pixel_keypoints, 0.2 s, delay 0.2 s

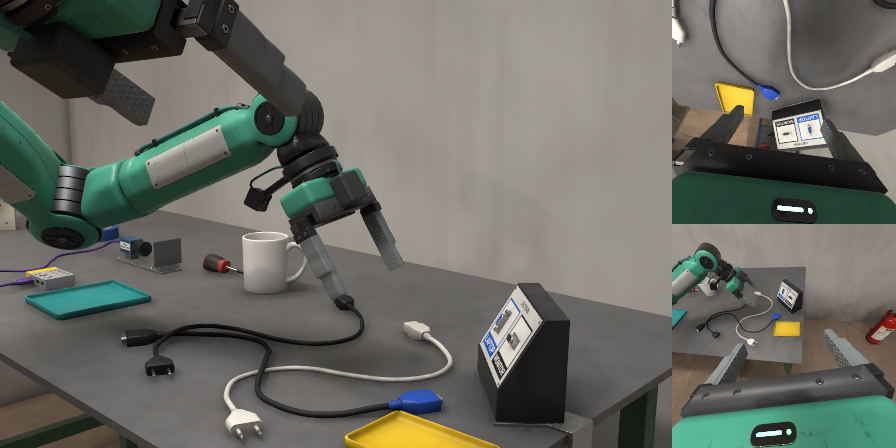R -79 -76 461, 49 37 79, 84 3 -54, 110. L 34 57 903, 45 89 -9, 59 -22 78, 110. Camera 358, 0 -98 -18

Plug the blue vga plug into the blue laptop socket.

R212132500293320500456299500 L495471441594564420498651517
